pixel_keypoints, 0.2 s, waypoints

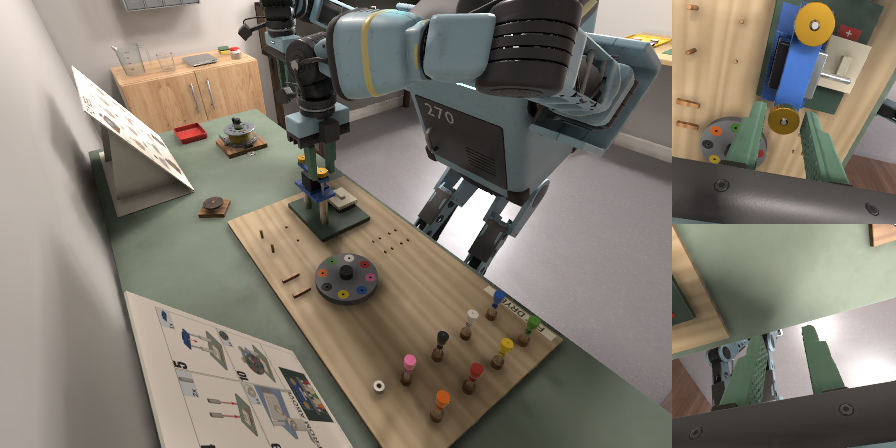R -123 -352 882, 3 77 64, -50 -54 67, 32. L -29 -108 693, 3 77 64, 81 -40 44, 31. Base. Camera 522, -3 -77 -64

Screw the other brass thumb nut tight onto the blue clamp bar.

L481332500493414497476424503 B500500500
